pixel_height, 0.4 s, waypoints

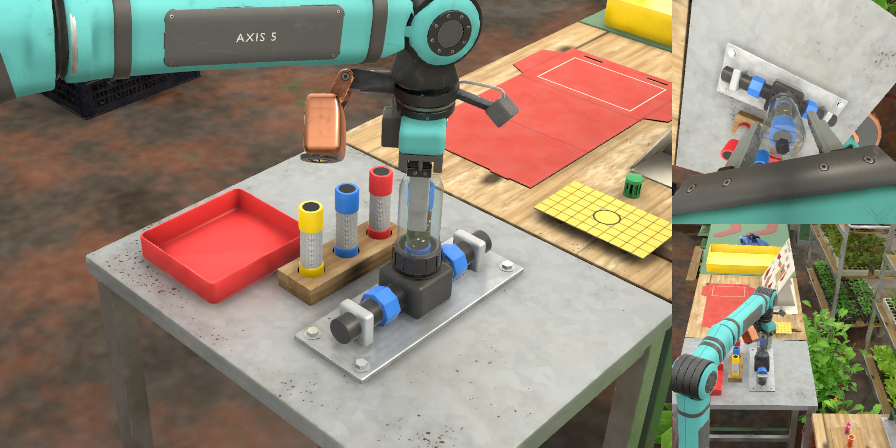R 99 614 970, 0 100 0, -12 0 -99, 62. Camera 762, 0 55 83, 100 -1 0

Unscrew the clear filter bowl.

R417202146500612501500
